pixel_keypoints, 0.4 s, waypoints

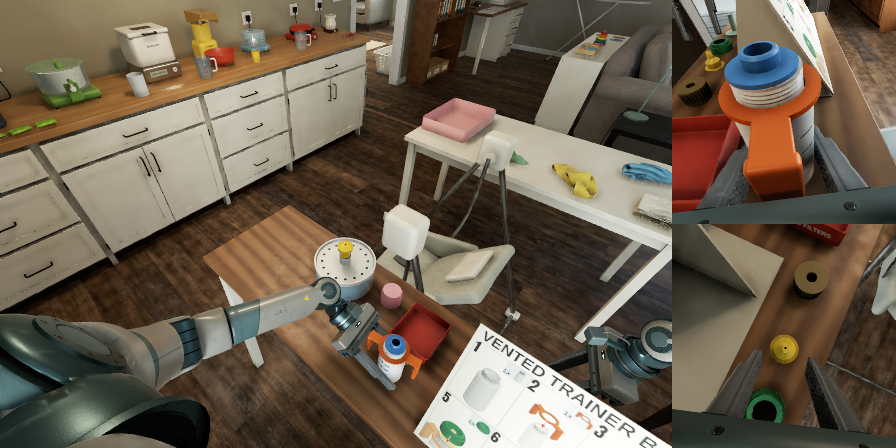R 469 345 706, -29 60 75, 45 -61 66, 56. L 146 356 776, 69 73 -2, -59 55 -59, 61. Base. Camera 808, 0 -74 -68

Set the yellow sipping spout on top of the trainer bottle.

R731720576688762569690717564 L525664500552737505566702495 B500500500
